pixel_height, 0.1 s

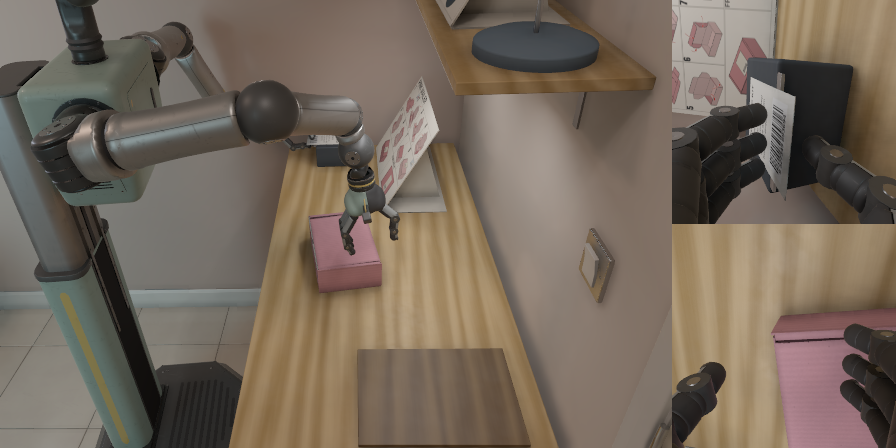R 54 755 1028, 14 99 0, -99 14 -10, 85, tips 0 -52 145, 23 50 147, 0 50 147, -23 50 147. L -125 826 1714, 91 38 -14, -38 92 1, 25, tips 0 22 145, 23 -21 146, 0 -20 147, -23 -21 147. Base. Camera 903, -2 57 82, 100 4 0

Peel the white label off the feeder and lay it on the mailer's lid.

R371238147500500500501t500500500i500500500m500500500r500500500 L310138077500500500490t500496500i500505500m500506500r500505500 B500500500
